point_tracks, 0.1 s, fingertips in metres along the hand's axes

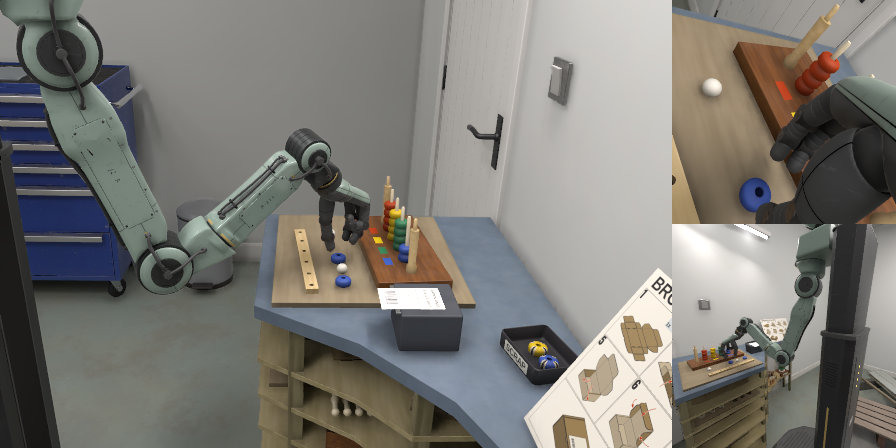R 10 33 1403, -3 92 39, 68 -27 68, 41, tips 19 26 149, 30 86 150, 9 86 150, -13 48 79. Base. Camera 1474, 4 -92 -39
0: (341.3, 186.6, 1.355)
1: (329.8, 241.9, 1.382)
2: (348.7, 234.0, 1.423)
3 thumb: (0.019, 0.026, 0.149)
4 index: (0.030, 0.086, 0.150)
5 middle: (0.009, 0.086, 0.150)
6 ring: (-0.013, 0.048, 0.079)
base: (0.000, 0.000, 0.000)

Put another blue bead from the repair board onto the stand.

0: (339.5, 190.4, 1.360)
1: (328.0, 245.5, 1.386)
2: (346.9, 237.5, 1.428)
5 middle: (0.009, 0.087, 0.150)
